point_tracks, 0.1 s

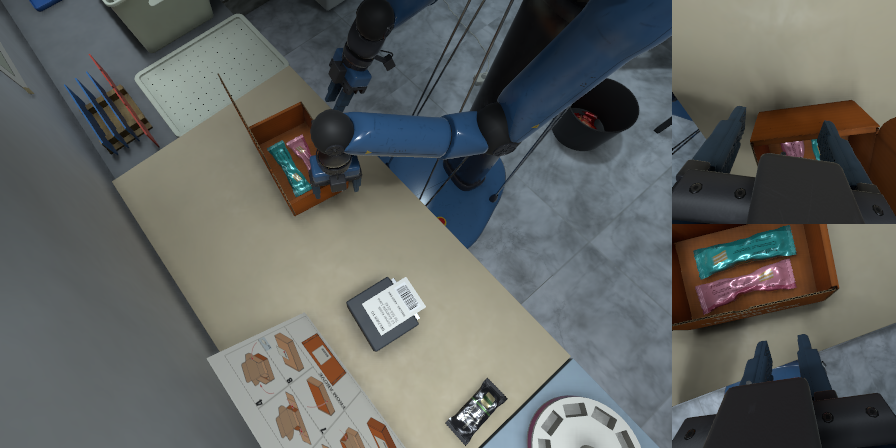R -2 -301 885, -36 47 81, -45 -84 29, 30. L 1 -83 821, 3 33 94, -98 18 -3, 79. Base. Camera 1617, -5 -33 -94
0: (353.3, 61.7, 0.788)
1: (338.6, 109.5, 0.878)
2: (329.5, 94.5, 0.892)
10: (333.5, 161.3, 0.708)
11: (314.3, 190.8, 0.820)
12: (356.3, 183.2, 0.823)
base: (0.000, 0.000, 0.000)

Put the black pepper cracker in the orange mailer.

0: (353.2, 61.6, 0.788)
1: (338.6, 109.4, 0.878)
2: (329.5, 94.4, 0.893)
10: (351.3, 187.5, 0.690)
11: (328.9, 211.6, 0.804)
12: (372.9, 209.2, 0.802)
